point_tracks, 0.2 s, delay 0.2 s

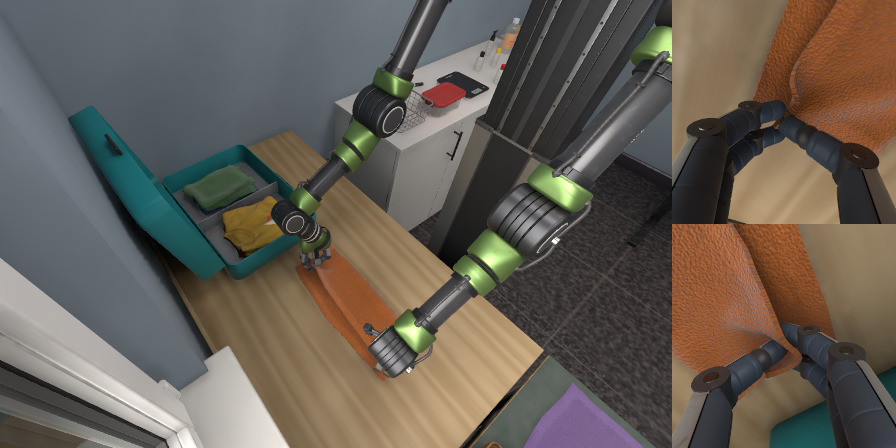R -66 123 1063, -7 66 75, -97 12 -20, 0, tips 0 -5 144, 12 3 148, -12 2 146. L 132 350 881, -7 66 75, 55 -60 58, 0, tips 0 4 142, 12 -7 144, -12 -5 145. Base. Camera 942, 3 -64 -77
0: (314.4, 238.5, 0.973)
1: (316.5, 262.8, 1.065)
2: (310.0, 263.7, 1.061)
3: (0.000, -0.005, 0.144)
4: (0.012, 0.003, 0.148)
5: (-0.012, 0.002, 0.146)
10: (397.0, 342.2, 0.792)
11: (388.9, 358.0, 0.887)
12: (385.3, 364.6, 0.875)
13: (0.000, 0.004, 0.142)
14: (0.012, -0.007, 0.144)
15: (-0.012, -0.005, 0.145)
base: (0.000, 0.000, 0.000)

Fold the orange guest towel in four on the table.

0: (313.7, 239.0, 0.973)
1: (314.9, 263.7, 1.063)
2: (308.5, 264.5, 1.059)
3: (0.000, 0.026, 0.123)
4: (0.012, -0.025, 0.129)
5: (-0.012, -0.024, 0.130)
10: (396.0, 343.1, 0.792)
11: (387.2, 359.5, 0.886)
12: (383.5, 366.0, 0.874)
13: (0.000, -0.021, 0.125)
14: (0.012, 0.012, 0.134)
15: (-0.012, 0.015, 0.134)
